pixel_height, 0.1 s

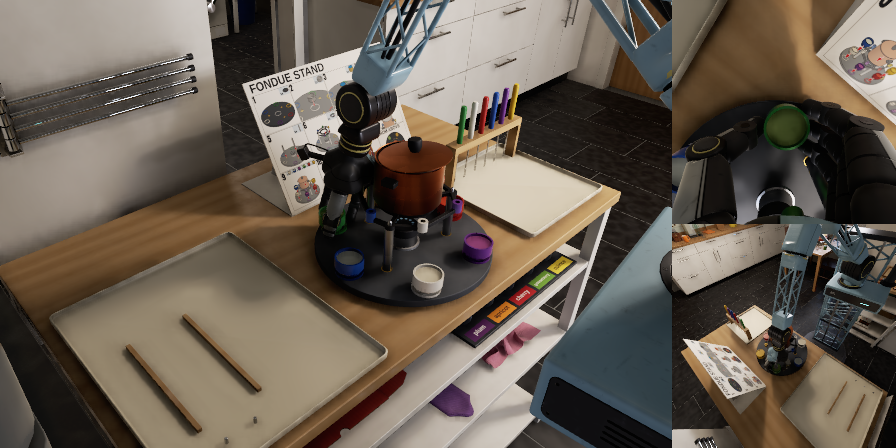R 0 679 995, -20 97 12, 23 -7 97, 51, tips 0 -36 176, 30 31 178, 0 38 178, -30 31 178. Camera 727, 0 57 82, 100 0 0

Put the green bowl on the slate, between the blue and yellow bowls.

R335219043500501502485t500509498i500498500m500491499r500499500
